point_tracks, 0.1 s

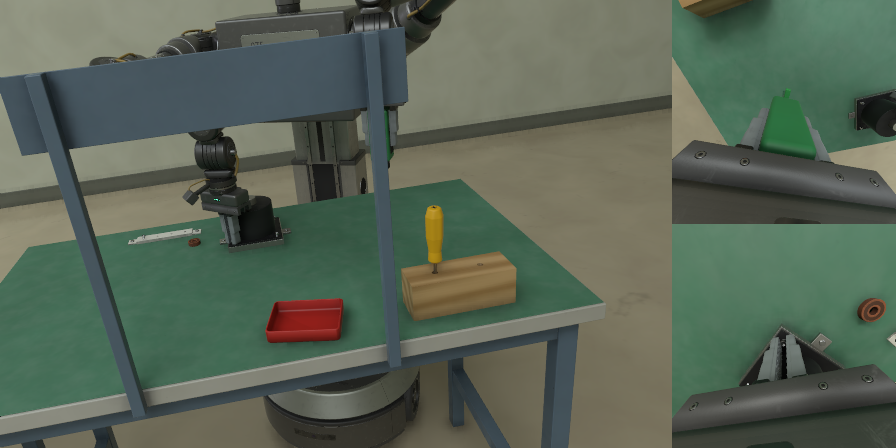R -243 32 1331, 11 91 40, -85 -13 52, 9. L 93 -174 1159, 10 91 41, -94 -4 33, 42. Base. Camera 575, -10 -91 -41
0: (222.2, 189.3, 1.283)
1: (236.4, 237.6, 1.324)
2: (227.3, 235.9, 1.339)
10: (376.2, 79.2, 1.110)
11: (365.8, 138.4, 1.169)
12: (395.0, 138.2, 1.149)
base: (0.000, 0.000, 0.000)

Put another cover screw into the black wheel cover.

0: (222.2, 189.3, 1.284)
1: (237.8, 237.9, 1.322)
2: (225.8, 235.6, 1.342)
10: (376.0, 78.6, 1.110)
11: (368.3, 137.8, 1.167)
12: (392.0, 137.6, 1.151)
